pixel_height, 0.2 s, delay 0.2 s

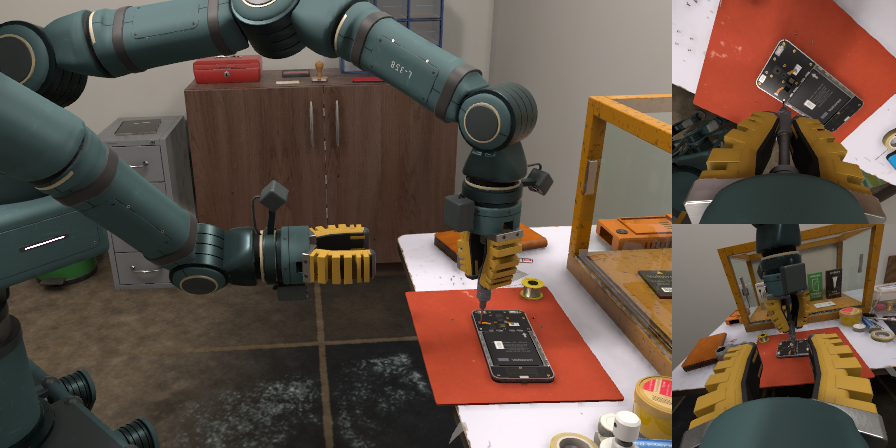R 24 324 694, 100 0 6, 6 1 -100, 46. L 178 356 695, 0 100 0, 40 0 -91, 8. Camera 447, -1 38 92, 100 2 0

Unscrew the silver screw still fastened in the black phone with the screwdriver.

R361251123500500500499 L485272091500611500495
